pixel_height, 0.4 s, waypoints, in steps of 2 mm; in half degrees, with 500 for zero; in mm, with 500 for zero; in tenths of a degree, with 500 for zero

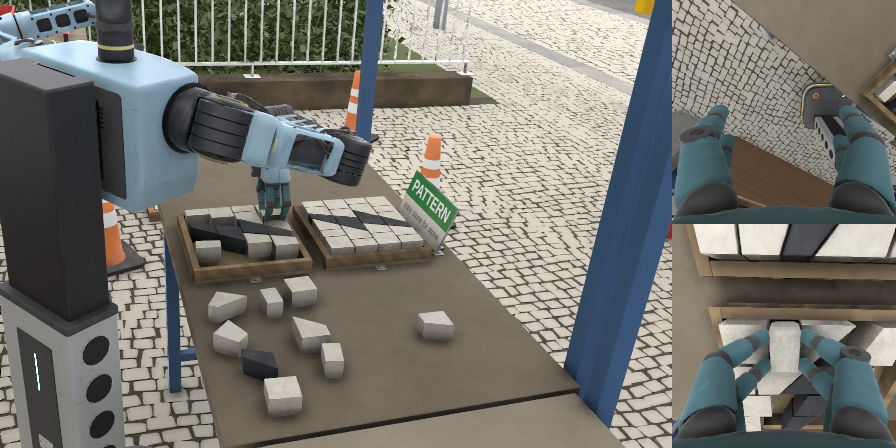R -96 743 1585, 0 100 0, 34 0 -94, 28, tips 19 -21 131, 19 23 131, -19 23 131, -19 -22 131. L -500 557 1769, 0 100 0, 80 0 -60, 112, tips 19 66 131, 19 -66 131, -19 -66 131, -19 66 131. Base. Camera 1646, 3 44 90, 100 -7 0

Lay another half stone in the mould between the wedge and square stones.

R273205459500499500539t500476500i500523500m500523500r500476500 L114098545 B500500500
